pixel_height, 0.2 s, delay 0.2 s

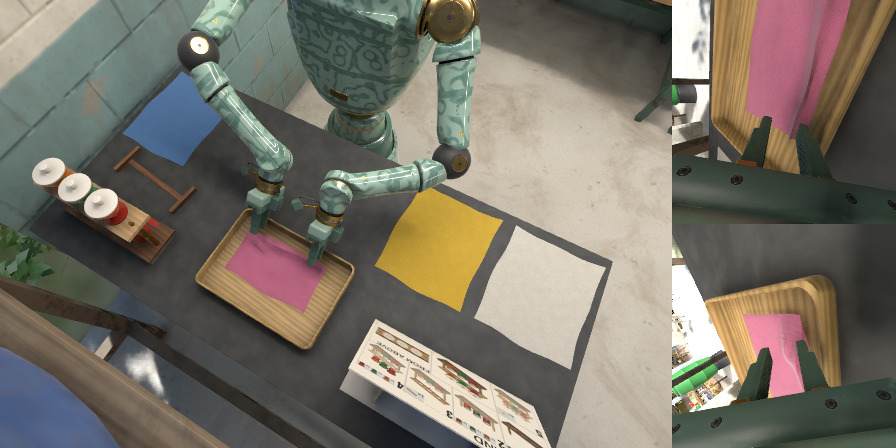R -235 980 408, -31 77 -56, 38 64 66, 30. L -79 979 318, -31 76 -57, 37 65 67, 30. Base. Camera 1035, -2 92 39, 100 2 0

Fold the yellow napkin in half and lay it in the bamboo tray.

R259216085500500501503 L316247086500500500503 B500500500
